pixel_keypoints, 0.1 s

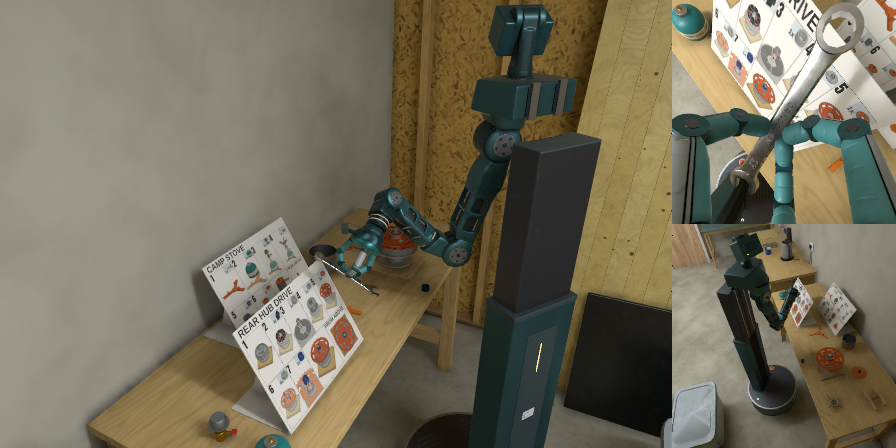R 29 141 1373, -52 83 20, 1 -23 97, 10, tips 0 -23 138, 7 4 136, -8 5 136. Base. Camera 996, -2 -91 -42

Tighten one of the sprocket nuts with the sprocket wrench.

R532521500509575504509572497t500506496i495497496m506497496 B477501446
